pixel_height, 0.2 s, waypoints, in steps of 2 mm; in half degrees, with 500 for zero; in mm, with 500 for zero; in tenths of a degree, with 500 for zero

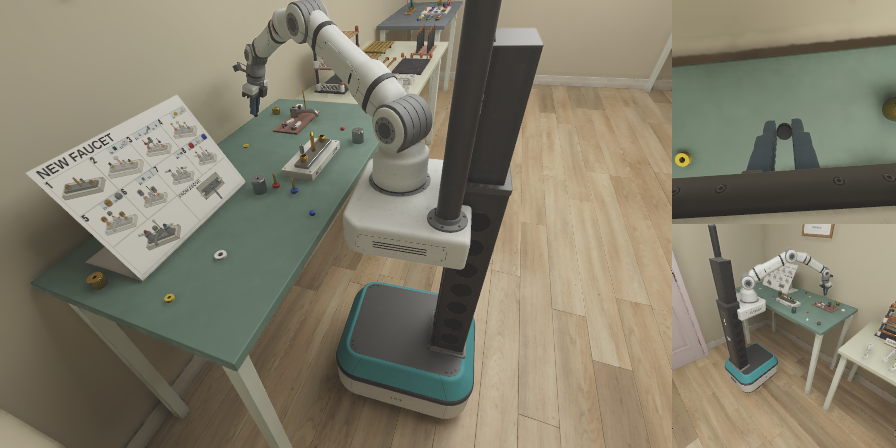R -375 517 1366, -28 95 13, 39 -1 92, 15. Base. Camera 1457, -5 64 76, 100 8 0

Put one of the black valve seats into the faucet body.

R260106481499500500496 B500500500
